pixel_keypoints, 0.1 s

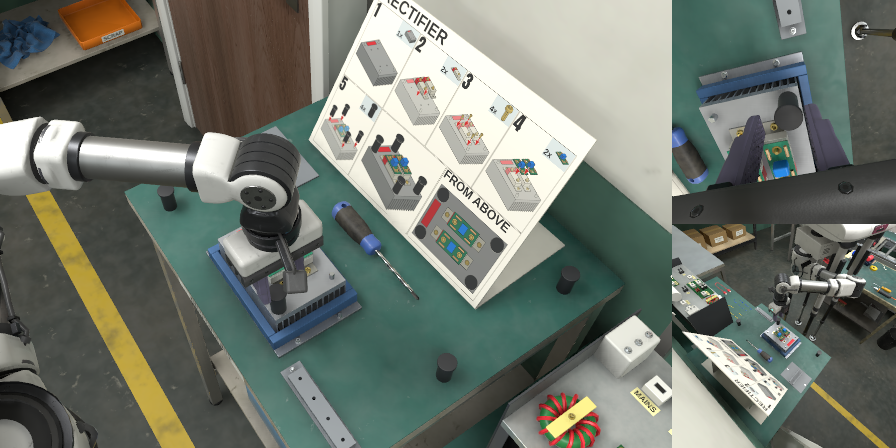R -74 79 922, 0 60 80, -83 45 -33, 37. Base. Camera 906, 0 -60 -80

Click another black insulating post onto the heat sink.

R460510484482576485445606485 B500500500
